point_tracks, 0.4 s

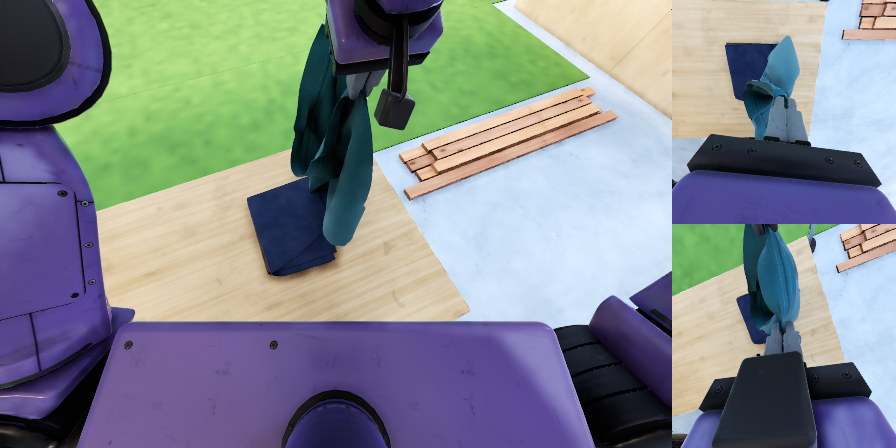R 31 -185 331, -11 -4 99, 97 -20 10, 6. L 1 -309 372, -3 33 95, 97 -21 10, 4. Base. Head 0 64. Camera 733, 0 -43 -90
0: (387.7, 10.1, 0.212)
1: (348.7, 84.3, 0.330)
2: (367.9, 81.4, 0.333)
10: (339.3, -114.5, 0.259)
11: (343.6, 13.7, 0.373)
12: (328.0, 15.7, 0.371)
base: (0.000, 0.000, 0.000)
head: (0.000, 1.120)

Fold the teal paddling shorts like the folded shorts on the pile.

0: (392.0, 11.1, 0.210)
1: (351.7, 85.0, 0.328)
2: (369.7, 82.2, 0.330)
10: (343.3, -115.6, 0.256)
11: (346.7, 13.5, 0.371)
12: (330.0, 15.6, 0.369)
base: (-0.034, 0.003, -0.191)
head: (0.000, 1.118)
